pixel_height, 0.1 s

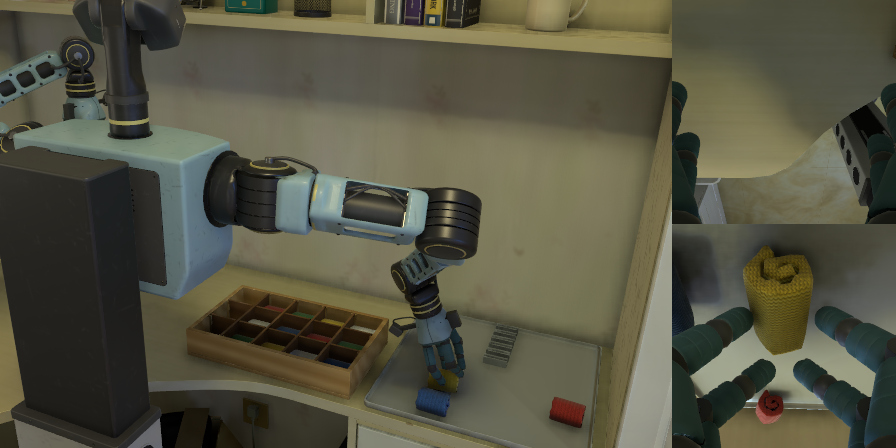R 252 757 1133, 40 91 -13, 30 0 95, 36, tips 19 -26 131, 19 26 131, -19 14 128, -19 -14 128. L -529 414 1407, 0 100 0, 92 0 -40, 112, tips 19 66 131, 19 -66 131, -19 -66 131, -19 66 131. Base. Camera 808, 1 37 93, 100 -3 0

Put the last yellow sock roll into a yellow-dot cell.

R452361070500500500484t500508498i500487497m500500500r500500500 L087156394500500500500 B500500500
